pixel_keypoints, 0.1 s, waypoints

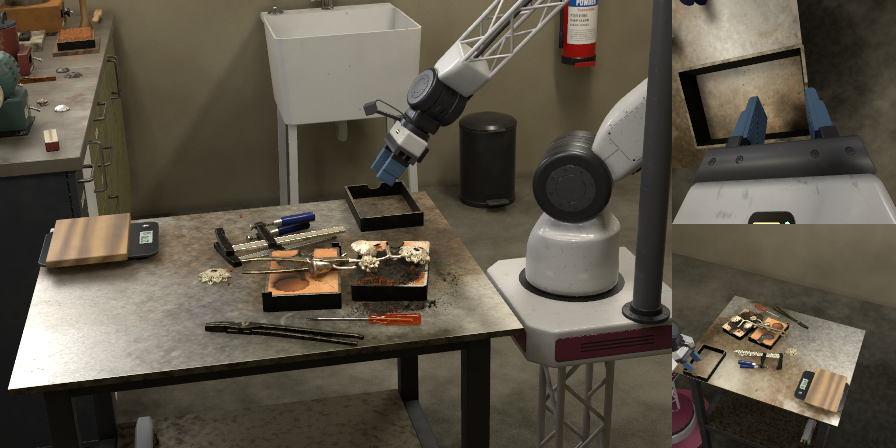R 100 -107 2110, -56 80 21, -16 -36 92, 49. Camera 752, -5 -93 -37

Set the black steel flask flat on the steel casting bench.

R570347511540425512534409511
